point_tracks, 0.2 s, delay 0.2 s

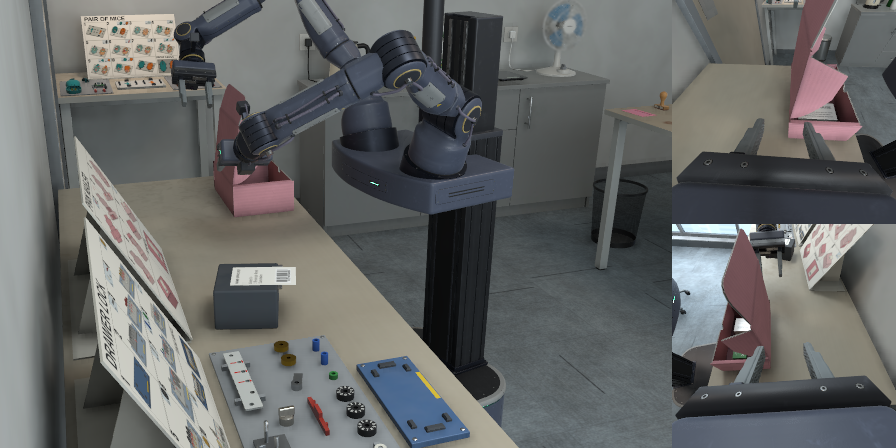R -361 -317 2039, 18 86 -48, -93 -1 -36, 55. L -231 -133 1790, -35 22 91, 93 -3 36, 56. Base. Camera 659, 1 -93 -35
0: (191.8, 65.8, 2.097)
1: (210.2, 101.8, 2.053)
2: (181.5, 100.0, 2.026)
10: (246.4, 148.4, 1.681)
11: (249.6, 164.6, 1.804)
12: (217.2, 164.8, 1.776)
base: (0.000, 0.000, 0.000)

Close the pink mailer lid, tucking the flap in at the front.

0: (208.6, 92.1, 2.153)
1: (228.8, 121.5, 2.091)
2: (200.8, 120.0, 2.064)
10: (259.0, 142.7, 1.709)
11: (261.2, 155.5, 1.833)
12: (229.4, 154.4, 1.807)
